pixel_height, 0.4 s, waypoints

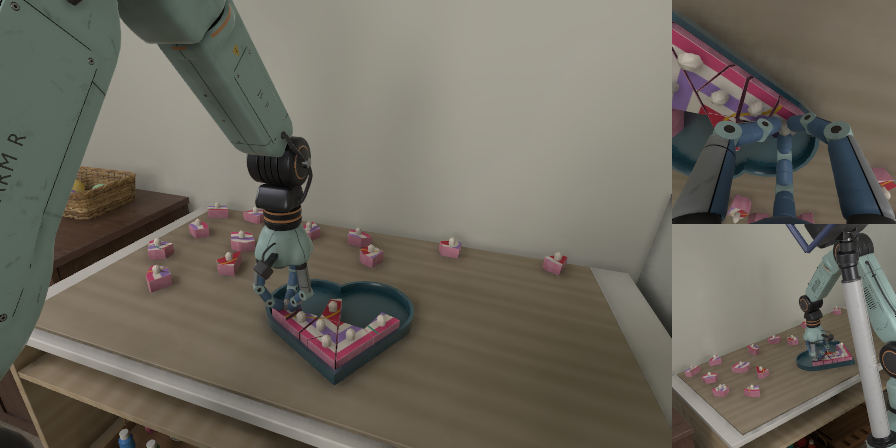R -78 393 553, 1 100 -1, -74 1 67, 8, tips 0 -12 143, 11 6 143, -10 6 143. Base. Camera 452, 1 40 92, 100 -2 0

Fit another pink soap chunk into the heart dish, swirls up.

R286305054500500500492t500515491i476491484m521489485 B500500500
